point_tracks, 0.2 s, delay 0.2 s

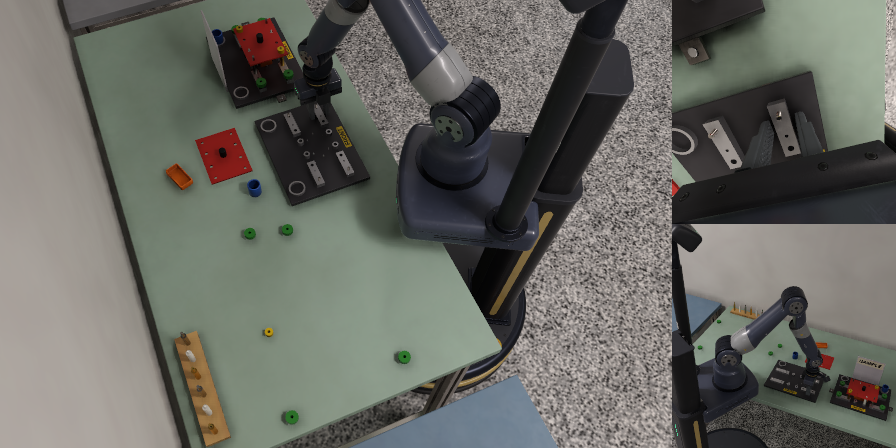R -45 -294 1648, 0 50 87, 92 -34 19, 30. Base. Camera 2134, -1 -50 -87
0: (316.8, 79.0, 1.544)
1: (309.1, 113.7, 1.643)
2: (326.8, 107.9, 1.653)
base: (0.000, 0.000, 0.000)

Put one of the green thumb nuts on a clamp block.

0: (310.2, 88.5, 1.484)
1: (303.8, 126.4, 1.579)
2: (319.6, 115.3, 1.597)
